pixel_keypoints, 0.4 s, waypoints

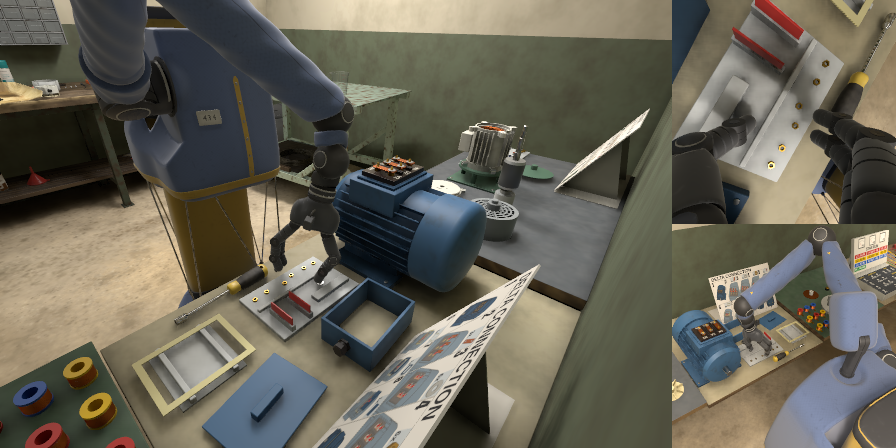R -84 104 785, -28 90 32, -94 -33 11, 74, tips 0 -49 176, 15 47 178, -15 48 178. Camera 534, 2 -86 -51

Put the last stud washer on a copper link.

R471503476478583477437561478t500499500i500500500m500500500
